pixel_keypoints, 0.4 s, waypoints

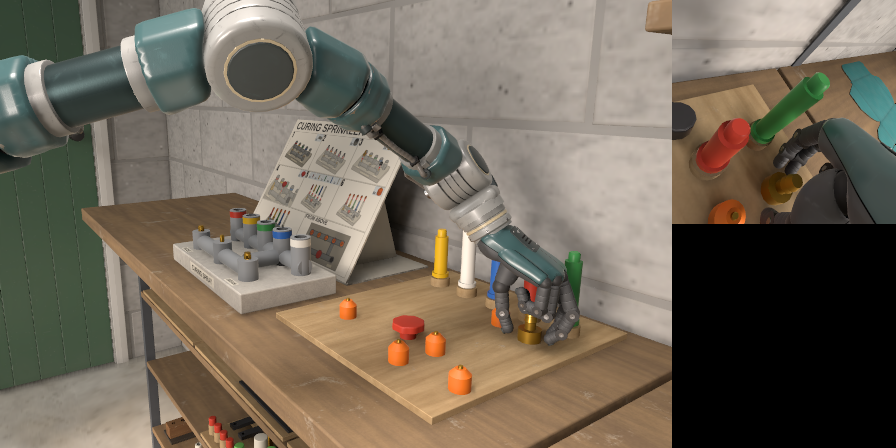R 253 135 723, 0 97 22, 88 11 -45, 39, tips 15 20 124, 24 74 125, 7 74 126, -10 41 66, -21 39 60. Base. Camera 322, 0 -97 -23

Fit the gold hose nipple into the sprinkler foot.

R699521501674649495708658506t500510500i500491500m500491500r500500500l500500500 B500500500
